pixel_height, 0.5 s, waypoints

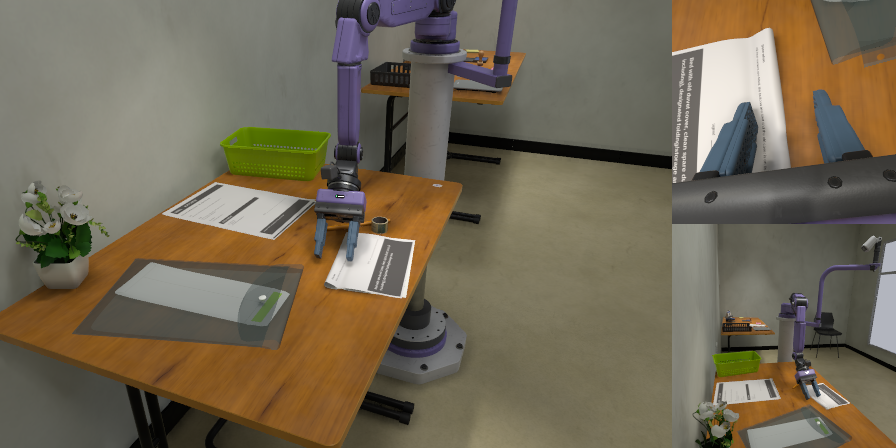R -6 507 860, -14 69 -71, -98 0 20, 51. Camera 526, 0 46 89, 100 0 0

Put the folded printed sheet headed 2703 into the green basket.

R339253016502500500456
